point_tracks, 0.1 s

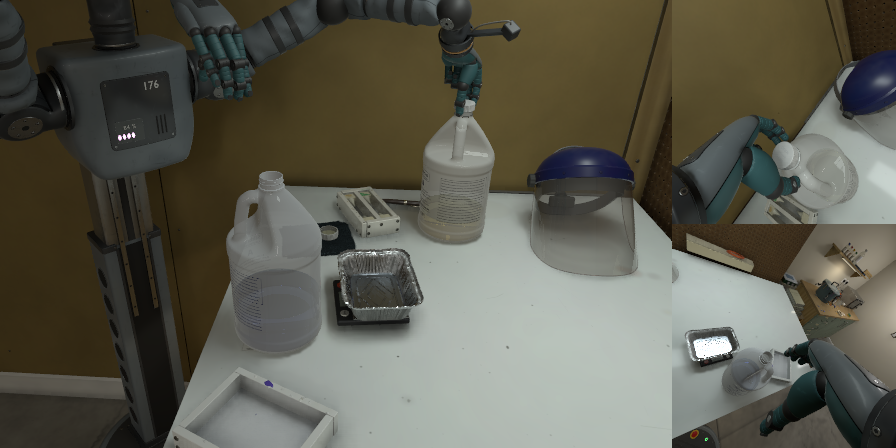R -173 -217 857, -1 88 48, 66 37 -66, 96, tips 15 -12 123, 21 106 124, 4 106 125, -13 107 122, -28 104 102. L 268 -248 1170, -1 88 48, -45 42 -79, 57, tips 14 -13 125, 24 -85 125, 7 -85 125, -10 -41 61, -22 -40 54. Camera 643, 1 -88 -48
0: (214.4, -3.6, 0.799)
1: (202.7, 73.3, 0.895)
2: (242.8, 88.6, 0.819)
3: (0.015, -0.012, 0.123)
4: (0.021, 0.106, 0.124)
5: (0.004, 0.106, 0.125)
6: (-0.013, 0.107, 0.122)
7: (-0.028, 0.104, 0.102)
10: (471.0, 44.8, 1.113)
11: (458.7, 109.0, 1.140)
12: (468.6, 99.4, 1.201)
13: (0.014, -0.013, 0.125)
14: (0.024, -0.085, 0.125)
15: (0.007, -0.085, 0.125)
16: (-0.010, -0.041, 0.061)
17: (-0.022, -0.040, 0.054)

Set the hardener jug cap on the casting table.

0: (214.8, -3.6, 0.800)
1: (203.0, 73.3, 0.895)
2: (243.3, 88.6, 0.819)
10: (471.2, 44.6, 1.113)
11: (456.7, 108.3, 1.143)
12: (470.6, 99.7, 1.198)
13: (0.014, -0.012, 0.125)
14: (0.023, -0.082, 0.125)
15: (0.007, -0.081, 0.125)
16: (-0.010, -0.041, 0.062)
17: (-0.022, -0.040, 0.058)
